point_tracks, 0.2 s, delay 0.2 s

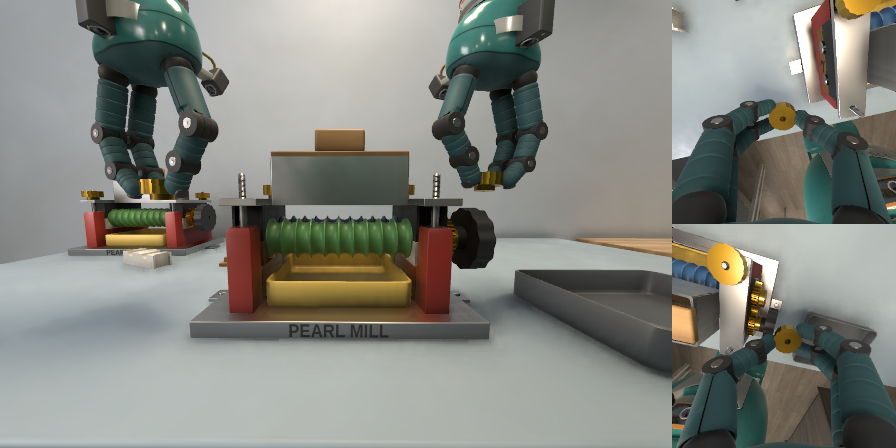R 149 -51 225, -1 100 9, 95 -2 30, 19, tips 0 -16 144, 12 21 146, -12 18 146. L -156 -39 201, 1 99 11, 95 3 -32, 18, tips 0 19 144, 12 -17 146, -12 -17 146. Base. Head 1 6. Camera 105, 0 -99 -10
0: (490.7, 44.9, 0.215)
1: (467.8, 171.1, 0.219)
2: (497.0, 172.9, 0.231)
3: (0.000, -0.016, 0.144)
4: (0.012, 0.021, 0.146)
5: (-0.012, 0.018, 0.146)
10: (148.5, 34.3, 0.188)
11: (176.3, 178.4, 0.195)
12: (146.5, 179.8, 0.207)
13: (0.000, 0.019, 0.144)
14: (0.012, -0.017, 0.146)
15: (-0.012, -0.017, 0.146)
base: (0.000, 0.000, 0.000)
head: (0.012, 0.101)

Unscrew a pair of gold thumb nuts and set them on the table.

0: (523.1, 110.3, 0.267)
1: (508.2, 211.0, 0.275)
2: (522.2, 210.8, 0.282)
3: (0.000, 0.005, 0.133)
4: (0.012, 0.003, 0.139)
5: (-0.012, 0.001, 0.139)
10: (88.5, 112.7, 0.209)
11: (110.4, 240.0, 0.218)
12: (95.8, 238.7, 0.226)
13: (0.000, 0.002, 0.137)
14: (0.012, -0.002, 0.140)
15: (-0.012, -0.003, 0.141)
head: (0.009, 0.101)
